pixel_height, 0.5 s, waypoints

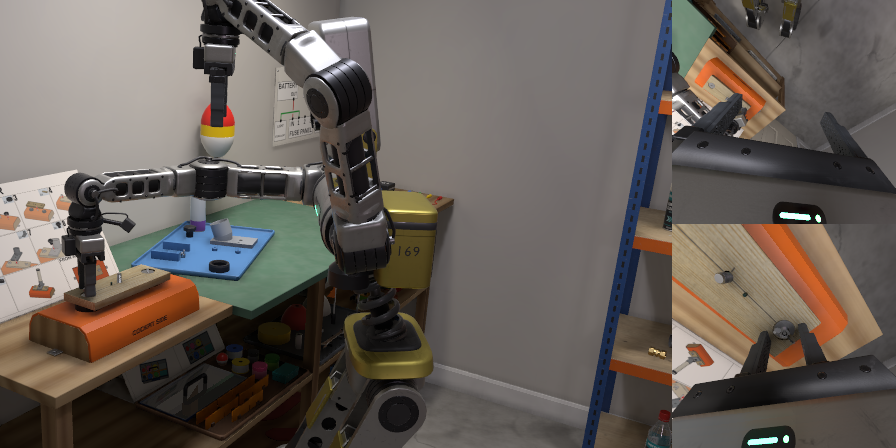R -479 580 1417, 0 100 0, 53 0 -85, 40. L -192 182 1270, 0 100 0, 10 0 -100, 110. Base. Camera 696, 2 28 96, 100 -7 0

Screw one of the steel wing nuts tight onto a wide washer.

R086286116500503500460 B500500500
